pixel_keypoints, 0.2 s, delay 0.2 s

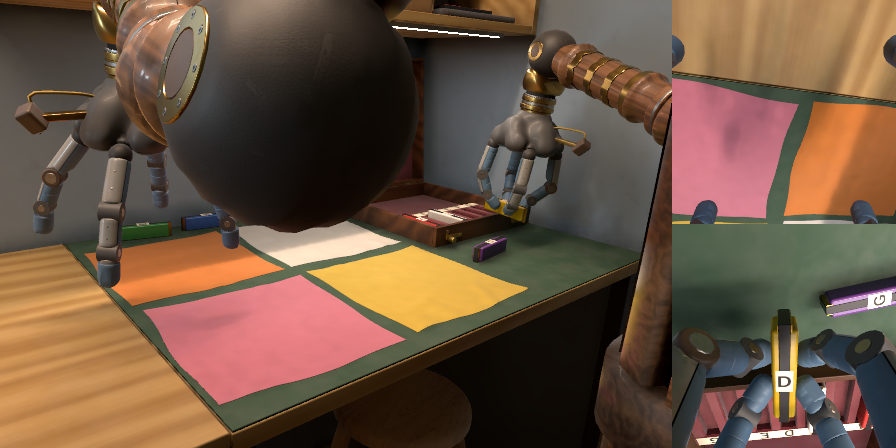R 336 -40 1048, -16 92 35, -97 -22 12, 28, tips 0 -24 178, 24 1 178, 1 23 177, -23 -2 177. L -239 6 652, -11 92 38, -99 -8 -10, 195, tips 0 110 179, 110 0 179, 0 -110 179, -110 0 179. Base. Camera 324, 3 -96 -28

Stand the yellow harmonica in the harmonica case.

R664375537655464537640459534t501509495i489491494m492492496r510507495 B500500500
